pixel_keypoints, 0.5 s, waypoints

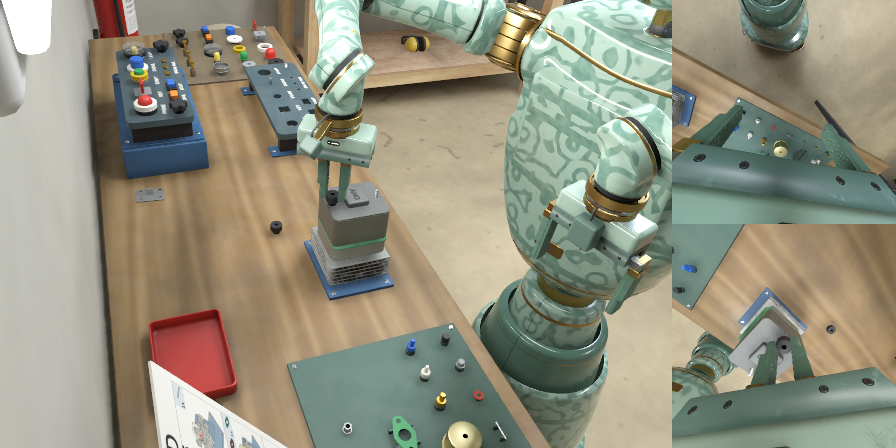R -5 -53 933, -6 75 66, -97 -20 13, 19. L 324 70 787, -7 76 65, 59 56 -58, 110. Base. Camera 740, 6 -76 -65

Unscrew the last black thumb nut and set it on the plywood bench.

R501354500500446509491454491 L769473500779621499699534500 B500500500
